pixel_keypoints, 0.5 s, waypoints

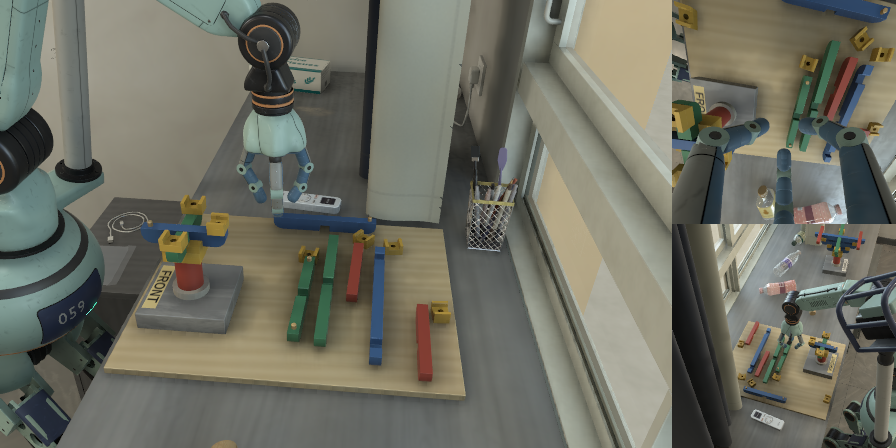R -92 -39 940, -2 84 54, 91 24 -34, 39, tips 0 -28 147, 24 14 147, -23 14 146. Base. Camera 1466, 3 -84 -54

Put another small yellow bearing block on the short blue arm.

R536398633514488614550490634t500500500i500500500m500500500 B500500500
